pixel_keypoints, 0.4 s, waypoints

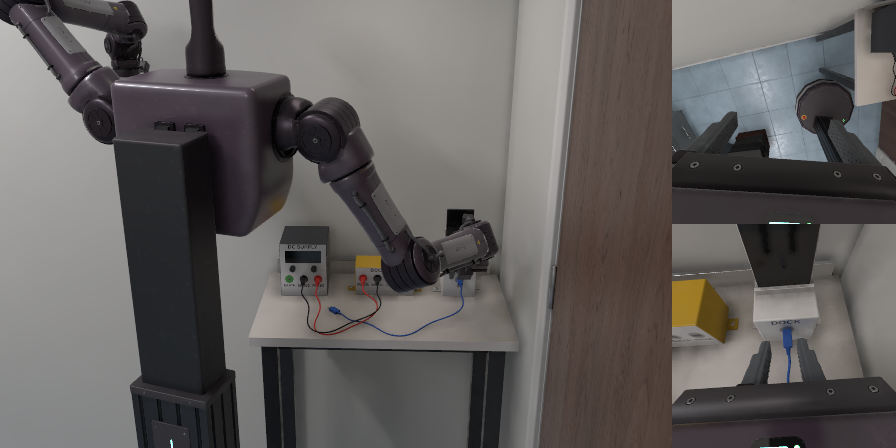R 316 128 1878, 5 42 91, 100 0 -5, 31. L -505 -232 1827, 2 94 35, 94 11 -34, 110. Base. Camera 874, -1 -94 -35

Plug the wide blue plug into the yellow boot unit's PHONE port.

R609543463588573461608571467 L291287499319362499275356499 B500500501
